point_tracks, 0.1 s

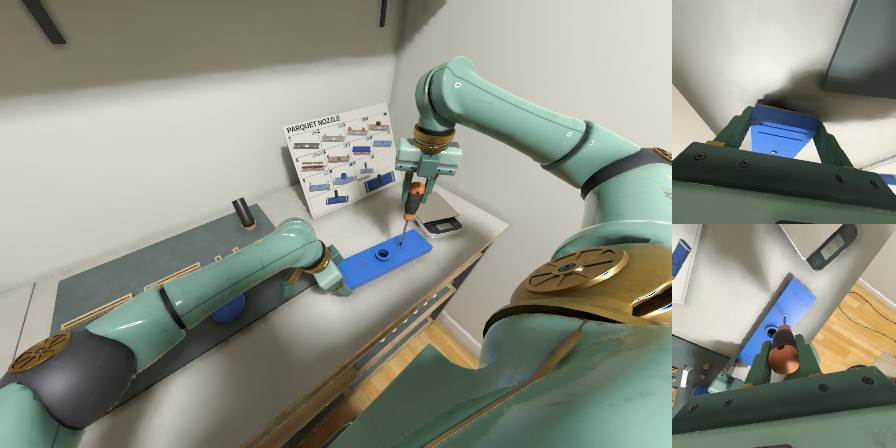R 176 -64 503, 1 70 71, 98 13 -15, 31. L 6 136 567, 39 50 77, -47 -61 63, 79. Base. Head -37 44. Camera 521, 0 -72 -70
0: (428.9, 143.8, 0.417)
1: (401.9, 193.4, 0.507)
2: (425.3, 196.0, 0.499)
10: (316.2, 258.9, 0.474)
11: (328.6, 262.6, 0.598)
12: (347.5, 292.8, 0.535)
base: (0.000, 0.000, 0.000)
head: (-0.642, 0.771)

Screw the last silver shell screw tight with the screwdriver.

0: (429.0, 144.0, 0.418)
1: (404.8, 196.7, 0.499)
2: (421.3, 193.3, 0.508)
10: (316.6, 259.0, 0.476)
11: (329.6, 264.3, 0.597)
12: (346.6, 291.3, 0.540)
